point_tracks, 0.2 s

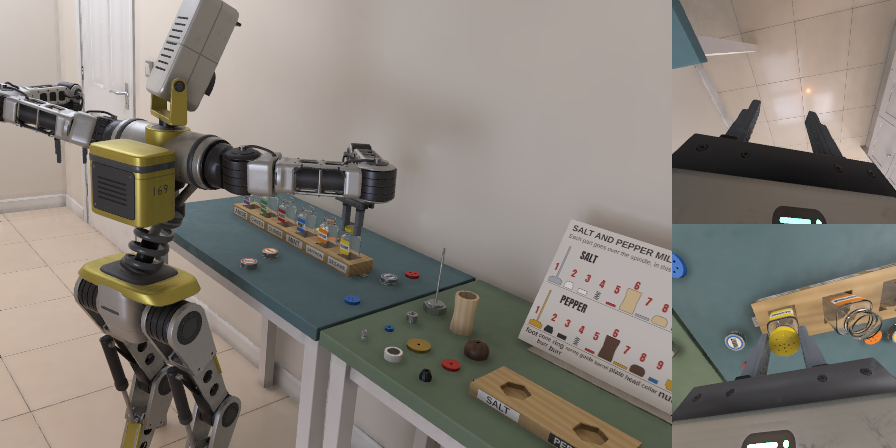R 42 14 1644, -10 94 32, -63 -30 71, 39. L -839 -206 1890, -10 94 32, -95 1 -31, 63. Base. Camera 644, 10 -94 -32
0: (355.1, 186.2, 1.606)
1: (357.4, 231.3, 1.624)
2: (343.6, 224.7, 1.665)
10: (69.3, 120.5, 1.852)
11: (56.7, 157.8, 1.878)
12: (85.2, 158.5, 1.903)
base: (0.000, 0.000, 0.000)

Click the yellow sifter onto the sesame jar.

0: (354.9, 187.1, 1.607)
1: (359.3, 233.2, 1.618)
2: (341.3, 224.6, 1.672)
10: (69.3, 120.5, 1.852)
11: (56.6, 157.8, 1.878)
12: (85.2, 158.6, 1.903)
